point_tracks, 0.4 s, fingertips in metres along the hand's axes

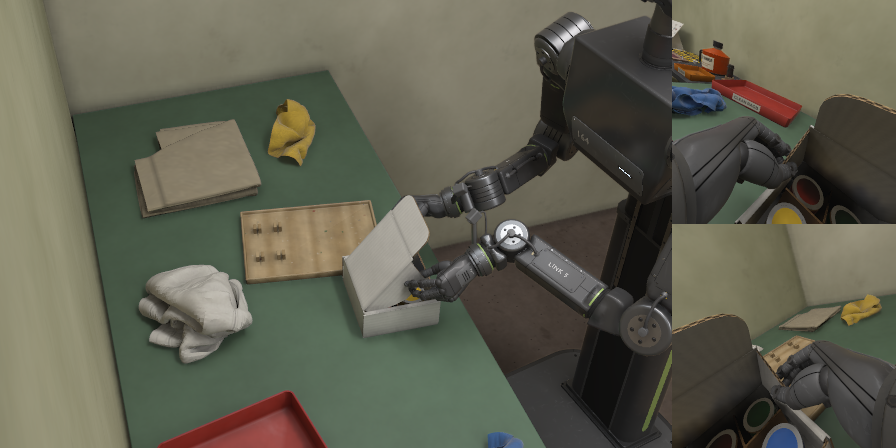R 118 16 1851, -63 77 -13, -70 -49 52, 2, tips 15 35 104, 21 50 106, 6 49 106, -9 36 47, -18 35 43. L 149 111 1741, -82 17 54, 34 -61 71, 2, tips 15 -34 103, 20 -50 107, 3 -47 106, -8 -35 47, -18 -35 43. Base. Camera 1371, 0 -74 -67
0: (429.3, 185.6, 1.866)
1: (397.1, 233.4, 1.845)
2: (389.2, 228.1, 1.856)
3 thumb: (0.015, 0.035, 0.104)
4 index: (0.021, 0.050, 0.106)
5 middle: (0.006, 0.049, 0.106)
6 ring: (-0.009, 0.036, 0.047)
7 little: (-0.018, 0.035, 0.043)
10: (469.8, 272.5, 1.676)
11: (414.7, 277.5, 1.749)
12: (411.5, 285.0, 1.733)
13 thumb: (0.015, -0.034, 0.103)
14 index: (0.020, -0.050, 0.107)
15 middle: (0.003, -0.047, 0.106)
16 ring: (-0.008, -0.035, 0.047)
17 little: (-0.018, -0.035, 0.043)
base: (0.000, 0.000, 0.000)

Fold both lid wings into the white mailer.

0: (431.8, 191.1, 1.878)
1: (399.8, 238.3, 1.855)
2: (392.5, 233.5, 1.865)
3 thumb: (0.015, 0.040, 0.102)
4 index: (0.020, 0.043, 0.104)
5 middle: (0.005, 0.040, 0.103)
6 ring: (-0.009, 0.036, 0.046)
10: (472.9, 278.1, 1.687)
11: (417.8, 281.8, 1.759)
12: (414.7, 288.7, 1.745)
13 thumb: (0.015, -0.035, 0.103)
14 index: (0.020, -0.047, 0.106)
15 middle: (0.004, -0.046, 0.106)
